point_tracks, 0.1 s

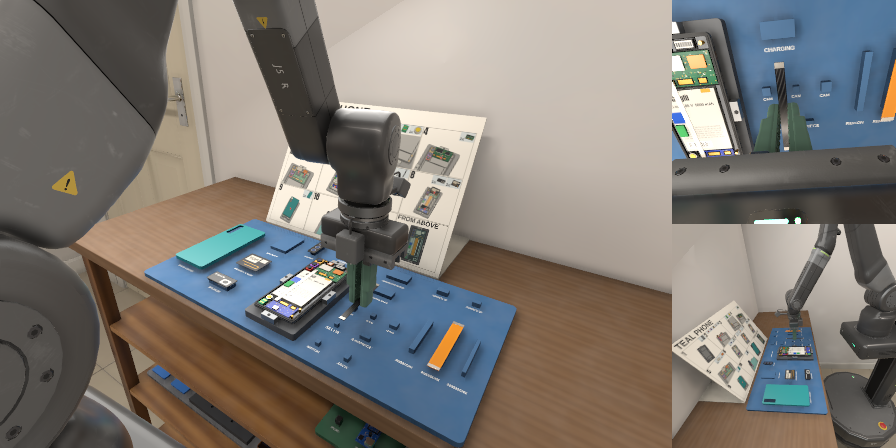R 36 103 556, -1 90 43, 83 24 -50, 8. Camera 384, 1 -90 -43
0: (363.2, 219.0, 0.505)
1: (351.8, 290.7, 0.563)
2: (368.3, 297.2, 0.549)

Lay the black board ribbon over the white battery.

0: (331.2, 212.3, 0.523)
1: (323.8, 282.5, 0.581)
2: (337.5, 288.0, 0.569)
